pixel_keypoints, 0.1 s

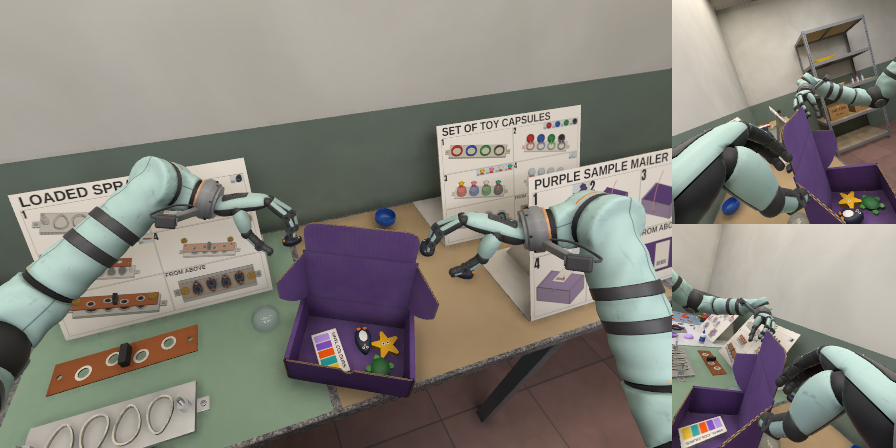R 166 55 492, -60 70 39, -69 -70 18, 33, tips 13 16 104, 17 62 105, 3 62 105. L -93 29 524, 54 80 24, -83 56 1, 32, tips 13 -17 104, 18 -62 105, 3 -62 105. Base. Camera 1407, -1 -74 -67

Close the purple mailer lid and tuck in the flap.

R671470533618569503592525505t500500500i500500500m500500500 L397436535433534502455507505t500499500i500501500m500501500 B500500500
